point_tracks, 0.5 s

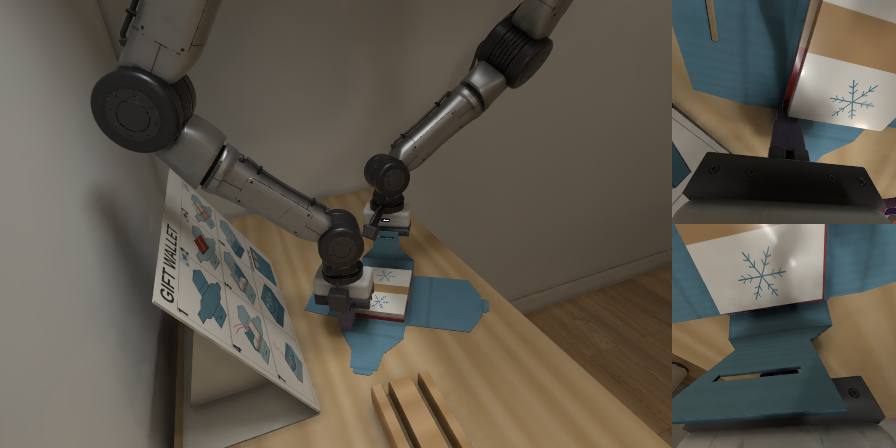R 113 57 863, 7 89 44, -97 -4 25, 0. L 21 172 717, 9 87 49, 97 4 -26, 0. Base. Camera 516, -9 -87 -49
0: (385.9, 198.6, 0.810)
1: (391.4, 249.6, 0.860)
2: (382.3, 249.1, 0.865)
10: (340.9, 263.7, 0.659)
11: (352.1, 318.3, 0.715)
12: (341.3, 317.2, 0.720)
base: (0.000, 0.000, 0.000)

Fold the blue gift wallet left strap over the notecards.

0: (385.8, 197.1, 0.806)
1: (391.1, 250.1, 0.850)
2: (381.6, 249.5, 0.855)
10: (341.0, 266.4, 0.660)
11: (352.0, 320.6, 0.717)
12: (341.3, 319.4, 0.722)
